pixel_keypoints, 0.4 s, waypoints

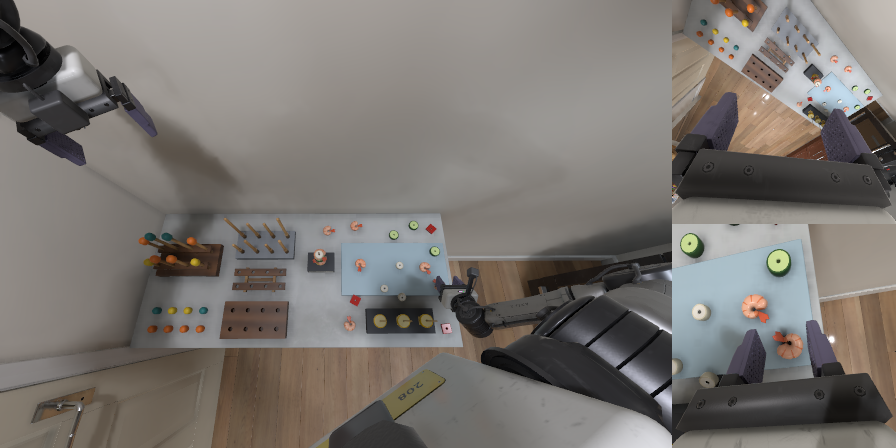R 379 199 830, -1 -36 93, 100 0 1, 47. L -333 -130 360, 0 36 93, 86 -47 18, 94. Base. Head -30 69. Camera 925, 0 -36 -93

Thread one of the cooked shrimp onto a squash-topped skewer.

R622622542595588536615587536 L175245500 B500500500
